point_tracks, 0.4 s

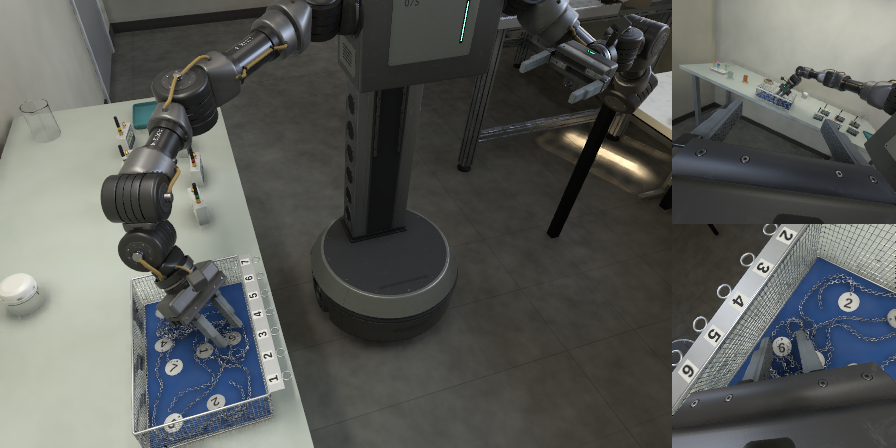R -192 190 838, 53 77 37, -45 62 -65, 34. L 412 -276 912, -84 42 -35, -55 -64 54, 110. Camera 1534, 0 -72 -69
0: (182.7, 281.4, 0.794)
1: (235.3, 318.9, 0.855)
2: (217.1, 342.3, 0.820)
10: (589.8, 60.8, 0.954)
11: (523.5, 64.1, 0.947)
12: (576.8, 96.7, 0.878)

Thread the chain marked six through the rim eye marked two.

0: (185.6, 281.4, 0.801)
1: (237.6, 318.2, 0.864)
2: (220.2, 341.4, 0.828)
10: (590.0, 60.9, 0.954)
11: (523.8, 64.2, 0.947)
12: (577.1, 96.8, 0.878)
